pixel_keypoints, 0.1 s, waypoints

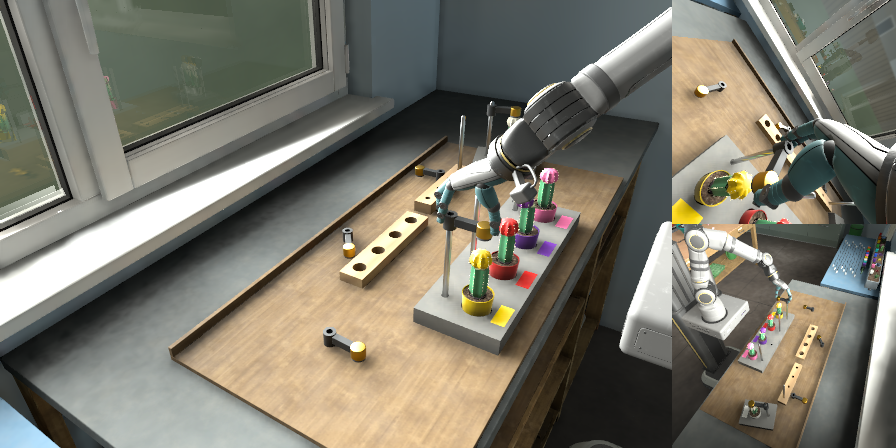R 197 -4 810, 15 76 63, -81 -27 52, 69, tips 13 1 105, 20 82 106, 4 82 106. Base. Camera 615, -5 -86 -52

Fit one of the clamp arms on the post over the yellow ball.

R631402507654513512607493502t500520500i497489502m501489500 B500500500
